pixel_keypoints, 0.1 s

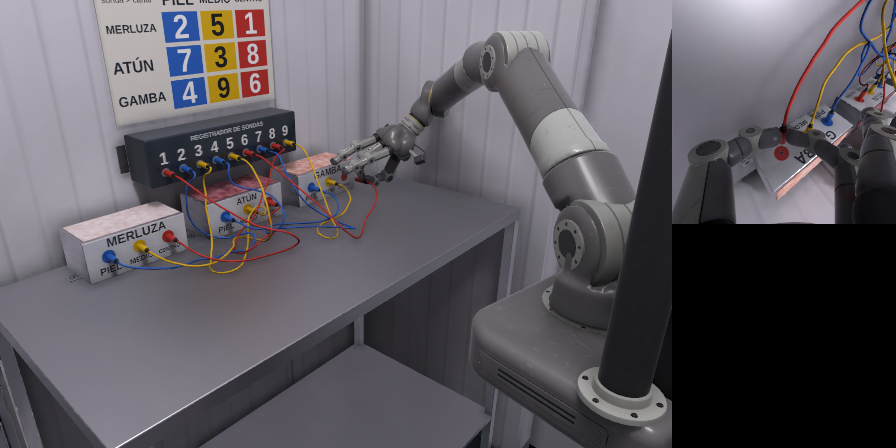R 70 -117 1382, -67 72 17, -55 -33 -76, 4, tips 0 -15 159, 30 106 171, 0 12 161, -30 93 177. Base. Camera 475, -2 -92 -39

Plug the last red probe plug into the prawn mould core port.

R552379505523432504519429509t500509494i500496502m500487493r500500500 B500500500
